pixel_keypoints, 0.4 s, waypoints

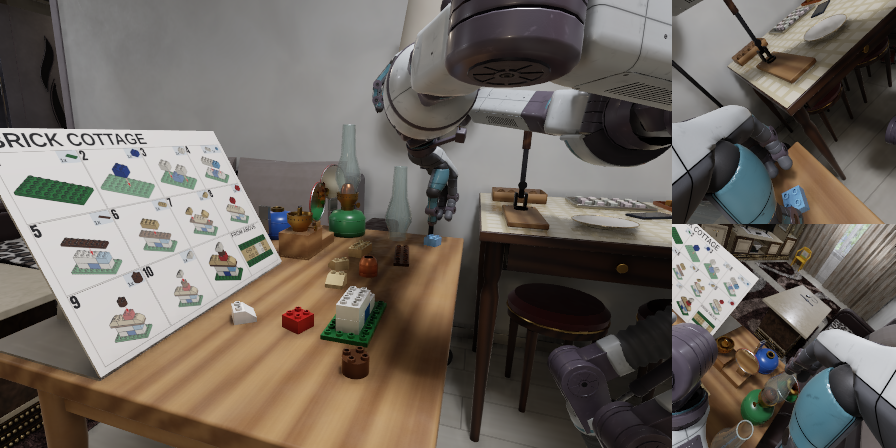R 177 -287 938, -1 97 23, -100 -3 8, 119, tips 21 -14 152, 30 130 154, 6 130 155. L 244 -22 928, -1 98 22, -59 17 -79, 48, tips 21 -24 154, 33 -92 155, 9 -92 154. Camera 1024, 1 -97 -23

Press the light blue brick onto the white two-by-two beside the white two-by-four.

R575240499601321499543319499t500500500i500500500 L602417528591494526605487528t500501500i501500500m500500500
